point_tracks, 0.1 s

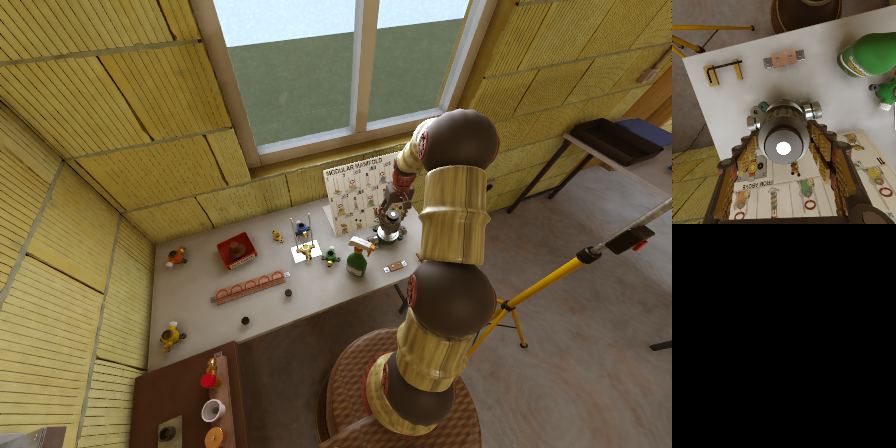R 229 -24 1017, 0 61 79, -98 16 -11, 74. Base. Camera 945, 0 -61 -79
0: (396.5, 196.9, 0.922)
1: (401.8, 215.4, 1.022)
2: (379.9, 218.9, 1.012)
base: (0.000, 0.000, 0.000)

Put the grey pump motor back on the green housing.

0: (395.7, 199.7, 0.934)
1: (399.9, 217.8, 1.034)
2: (380.5, 221.0, 1.025)
